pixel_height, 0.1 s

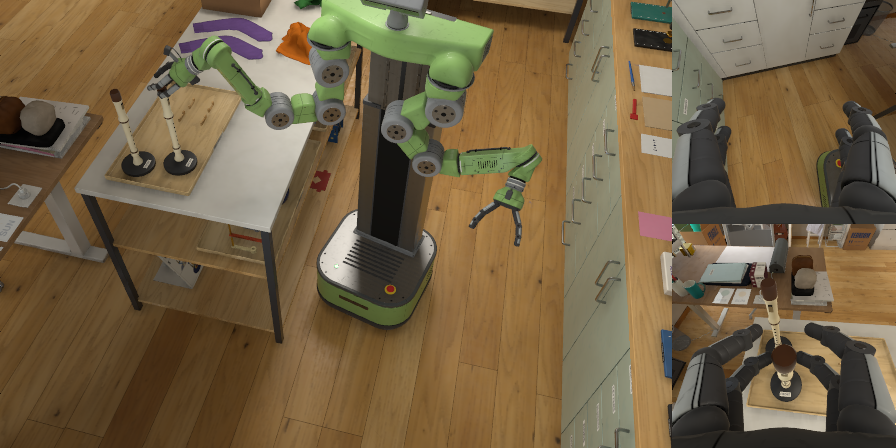R -550 1247 1577, -81 57 11, 13 0 99, 46, tips 19 -31 147, 18 31 147, -18 20 145, -18 -20 145. L 517 1526 1208, -37 64 -67, -86 3 50, 126, tips 18 74 147, 18 -74 147, -18 -74 147, -18 74 147. Base. Camera 1607, 1 78 63, 100 -1 0

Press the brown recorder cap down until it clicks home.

R158084360500500500501t500500500i500500500m500475489r500524490 L494232080500500500500 B500500500
